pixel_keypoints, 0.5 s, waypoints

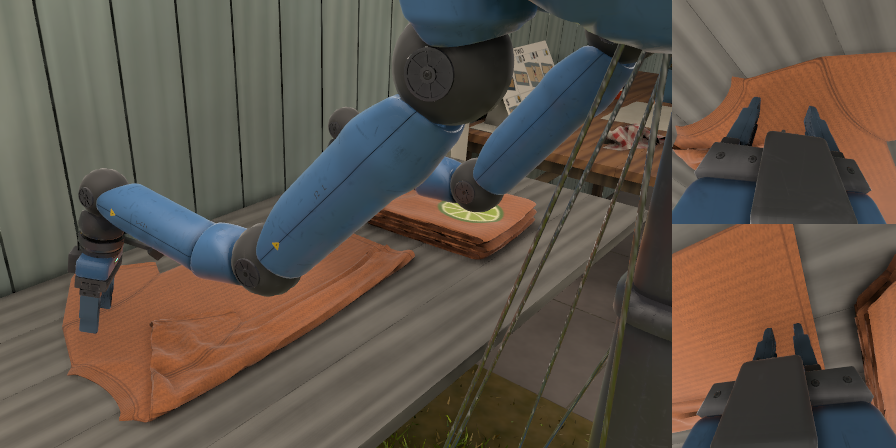R -4 -17 1426, -11 84 54, 78 -26 57, 28. L -405 150 1066, -21 89 40, -4 -42 91, 64. Base. Camera 652, 0 -91 -42

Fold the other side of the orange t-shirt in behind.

R504417500 L266538500 B540508502
